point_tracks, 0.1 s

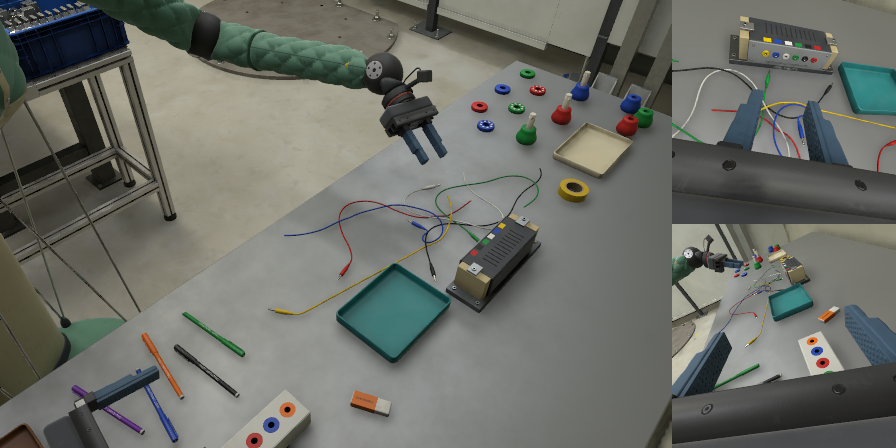R -192 225 614, 76 -34 55, 62 64 -46, 110. L 197 -143 1074, 47 86 -22, -83 33 -45, 40. Camera 774, 1 -72 -69
0: (63.9, 477.6, 0.548)
1: (145.9, 372.6, 0.644)
2: (198.8, 462.0, 0.585)
10: (402.0, 106.1, 1.101)
11: (420.0, 157.3, 1.061)
12: (441.8, 149.4, 1.088)

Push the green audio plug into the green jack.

0: (63.8, 477.7, 0.548)
1: (145.7, 372.6, 0.644)
2: (198.6, 462.0, 0.584)
10: (418.9, 122.3, 1.083)
11: (436.9, 176.5, 1.049)
12: (458.9, 167.2, 1.075)
